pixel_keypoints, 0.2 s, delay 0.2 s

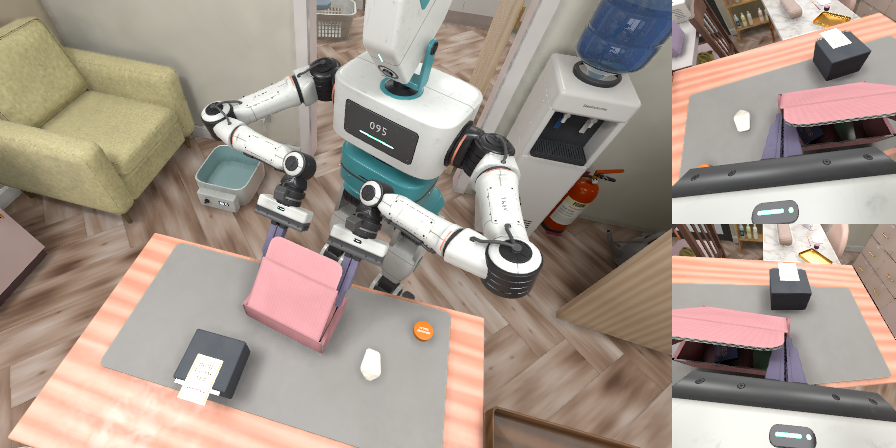R -172 103 849, -34 93 17, -90 -37 23, 2. L 2 176 805, -34 92 17, -90 -37 23, 2. Base. Camera 875, 4 -60 -80

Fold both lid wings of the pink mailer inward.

R446494503432563503428559501 L519541504498609501503613503 B500500500
